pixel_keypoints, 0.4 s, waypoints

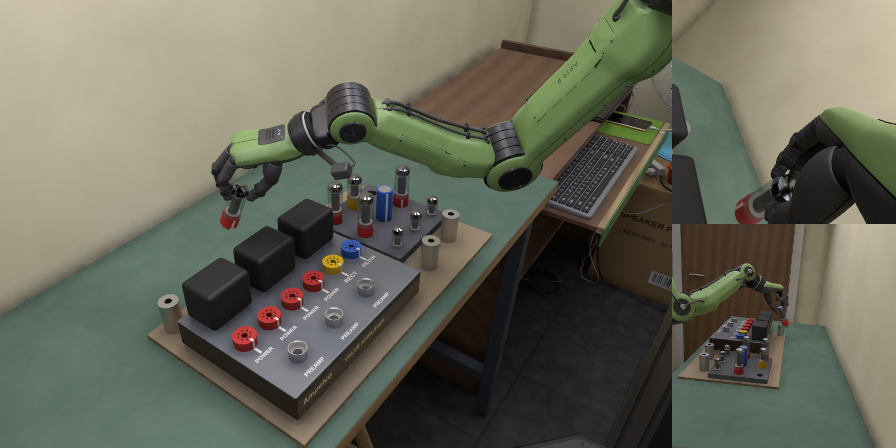R -151 -51 890, -39 59 71, -92 -20 -34, 21, tips 15 29 124, 24 64 125, 6 65 125, -10 42 56. Base. Camera 653, -1 -81 -58

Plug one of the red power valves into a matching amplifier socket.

R399365376395466381376464386t500516496i499491498m500491496r500501500 B500500500
